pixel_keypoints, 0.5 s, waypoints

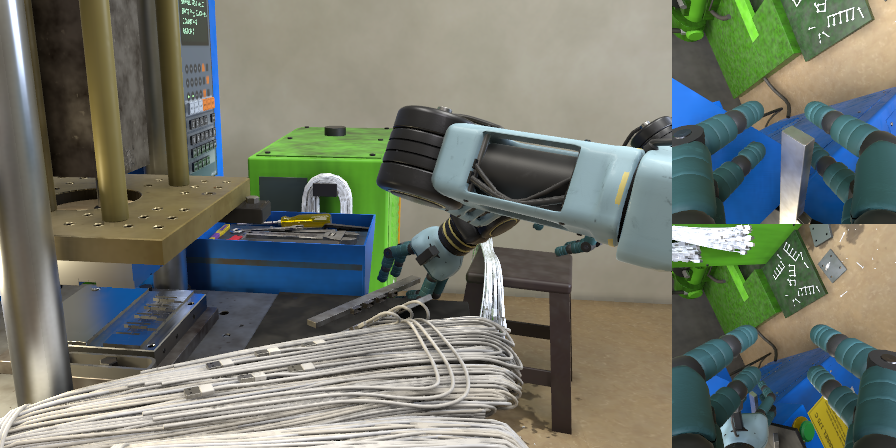R 373 17 1067, -49 59 64, 54 78 -31, 38, tips 19 -27 132, 19 27 131, -19 27 131, -19 -27 131. L 105 102 1056, -55 57 61, 53 81 -27, 29, tips 19 23 131, 19 -23 131, -19 -23 131, -19 23 131. Camera 376, 0 -96 -27

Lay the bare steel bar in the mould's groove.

R772447500706492501730536499t500500500i500500500m500500500r500500500 L625516472582590477567557473t500500500i500501500
